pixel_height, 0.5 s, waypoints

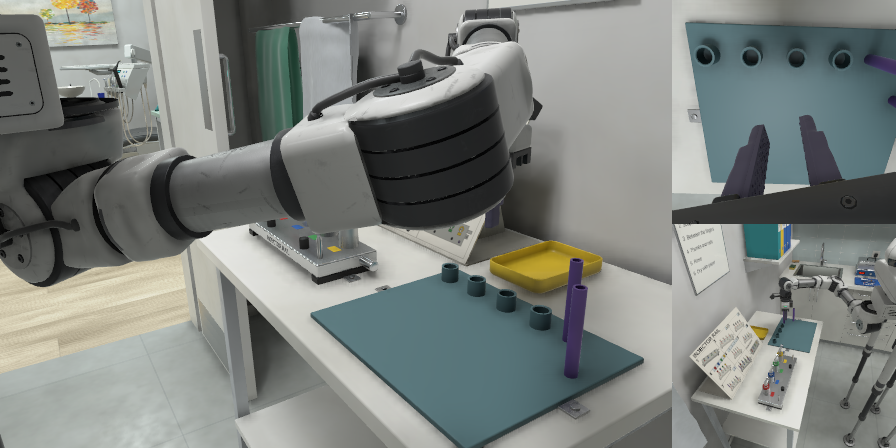R 181 224 678, 0 100 0, 70 0 -71, 28. Base. Camera 370, -1 32 95, 100 5 0

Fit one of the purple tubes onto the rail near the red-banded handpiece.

R575234142500500500500 B500500500
